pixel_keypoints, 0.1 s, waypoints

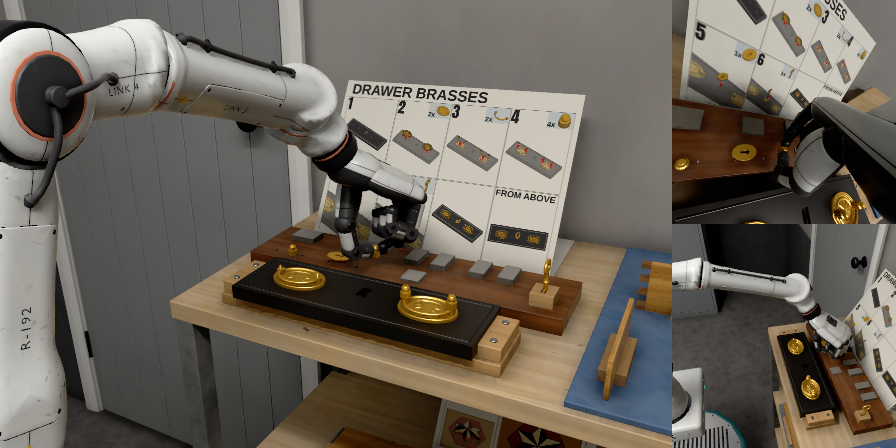R 64 52 1022, 3 93 36, 87 -21 46, 0, tips 24 51 154, 26 81 156, 9 63 92, -14 59 82, -31 59 74. Base. Camera 471, -3 -93 -37

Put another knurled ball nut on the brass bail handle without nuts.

R536423492531537492542533492t500503499i500497499m500500500r500500500l501499501 B500500500
